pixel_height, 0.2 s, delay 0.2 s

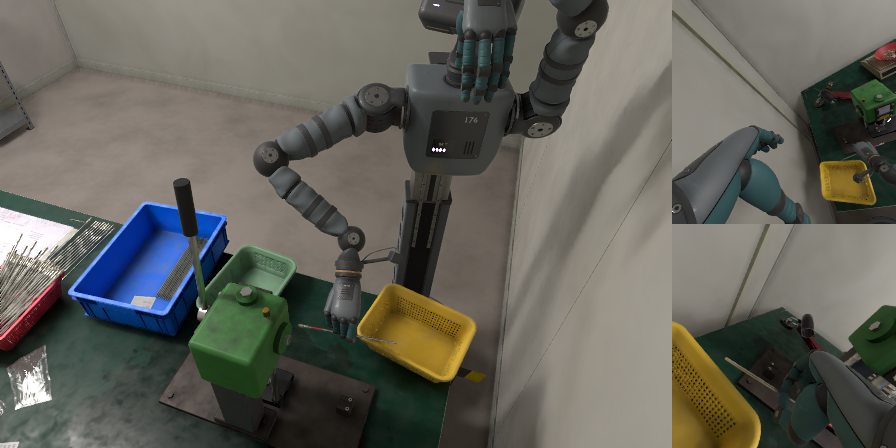R 40 897 572, 4 96 -26, -21 -25 -95, 0, tips 18 38 106, 19 51 108, 6 45 63, -10 42 57, -22 42 51. L 208 335 696, 0 100 0, 7 0 100, 96, tips 15 12 123, 21 -106 124, 4 -106 125, -13 -107 122, -28 -104 102. Camera 1007, 0 69 73, 100 0 0

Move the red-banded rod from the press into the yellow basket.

R393328110515484493501t500504498i501495497m500500500r500501499l501500500 L464076672500500500500
